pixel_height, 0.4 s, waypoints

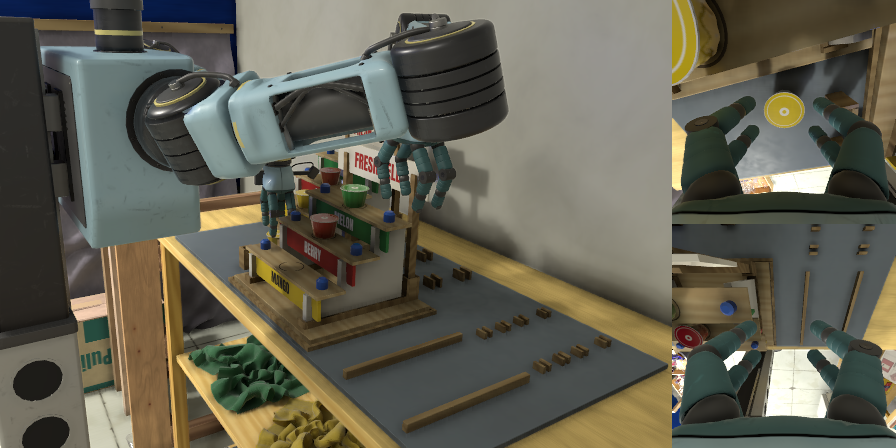R 118 235 858, 0 100 1, 54 1 -84, 54, tips 19 -36 131, 19 35 131, -19 35 131, -19 -35 131. L -115 415 1241, 0 100 0, 31 0 -95, 59, tips 18 38 131, 19 -37 131, -19 -37 131, -19 38 131. Base. Camera 477, 1 31 95, 100 -3 0

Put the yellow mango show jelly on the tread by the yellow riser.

R411195241499500500501t500500500i500501500m500501500r500499500 L277224062500500500499t500498500i500502500m500502500r500498500 B500500500
